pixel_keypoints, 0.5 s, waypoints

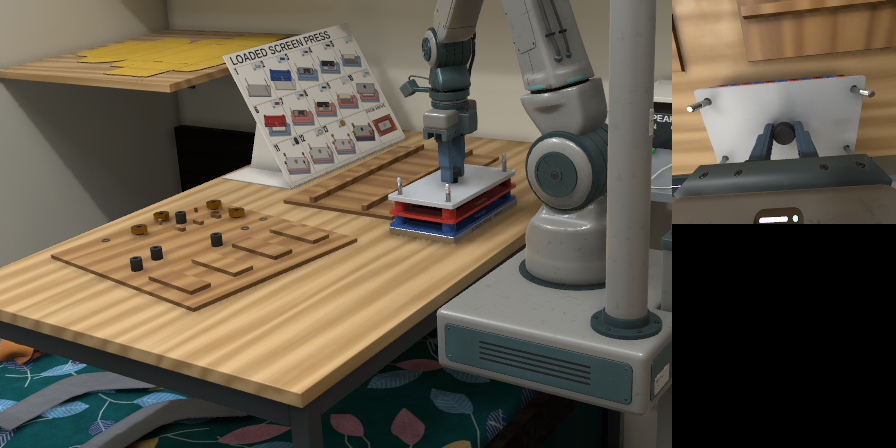R 206 -91 1851, 8 94 34, 58 -32 75, 29. Base. Camera 1461, -7 -94 -33

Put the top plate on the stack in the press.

R613323500604431495625414505 B500500500
